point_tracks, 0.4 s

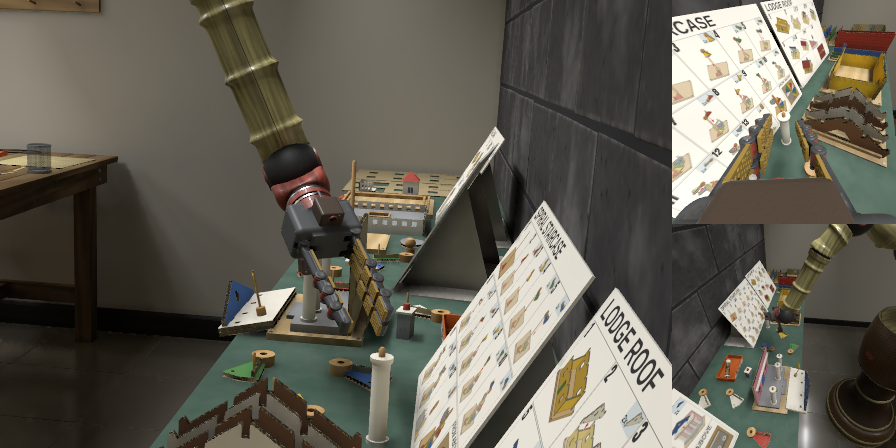R 30 107 1054, 33 67 -67, -92 7 -39, 37. Camera 441, 4 -98 -19
0: (327.4, 244.2, 1.134)
1: (381.1, 309.9, 1.065)
2: (337.7, 314.9, 1.043)

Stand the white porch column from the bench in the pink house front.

0: (329.1, 249.2, 1.136)
1: (381.6, 314.8, 1.064)
2: (338.1, 318.6, 1.042)
